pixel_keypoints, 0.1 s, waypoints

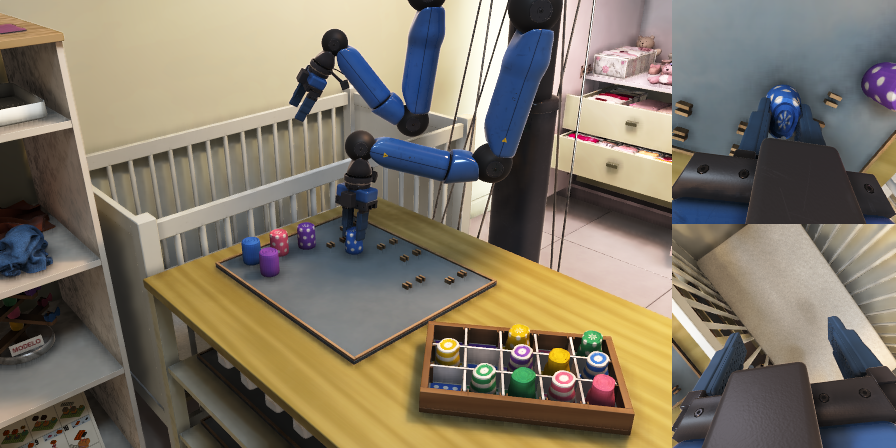R -114 -341 1937, -49 77 40, -21 -55 80, 94. L 45 23 1645, -6 95 32, -79 -24 57, 31. Base. Camera 1555, -3 -90 -43

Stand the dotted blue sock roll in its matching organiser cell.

R480275500464339500458316500 L520436496510501495524508497 B500499500
